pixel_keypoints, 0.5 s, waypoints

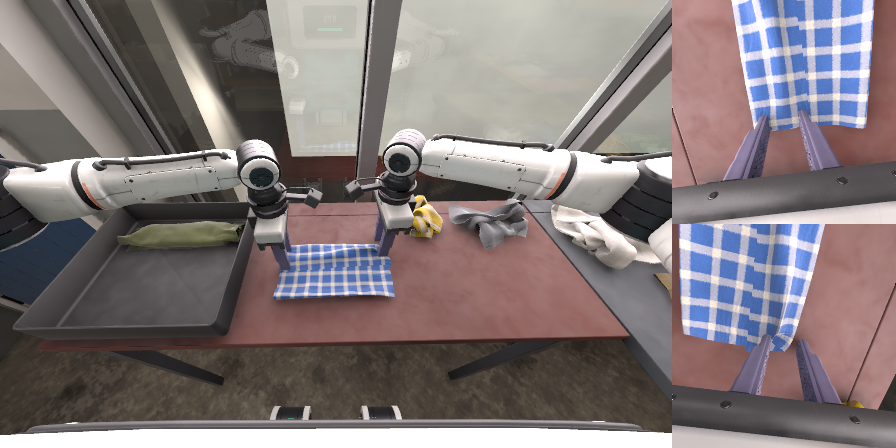R 114 52 568, 0 66 75, -8 -75 66, 36. L -123 79 546, 0 66 75, 8 75 -66, 40. Base. Head 0 49. Camera 1278, 0 -66 -75

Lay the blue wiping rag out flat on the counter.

R552480474546542482543518475 L439498501448563500450532500 B500500500
